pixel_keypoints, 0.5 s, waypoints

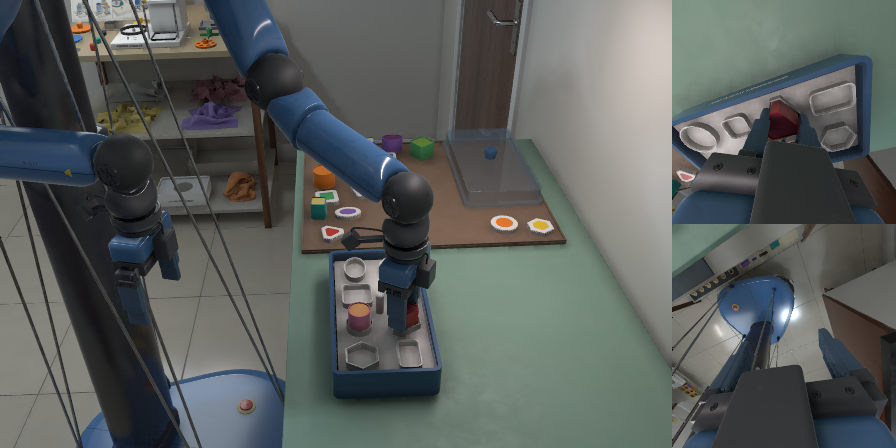R -272 104 978, 3 83 56, -23 55 -80, 94. L 110 146 1065, 3 83 56, -47 51 -72, 38. Base. Camera 793, -3 -83 -56

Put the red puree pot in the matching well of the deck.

R304504500 L568545501556653496574614505 B500500500
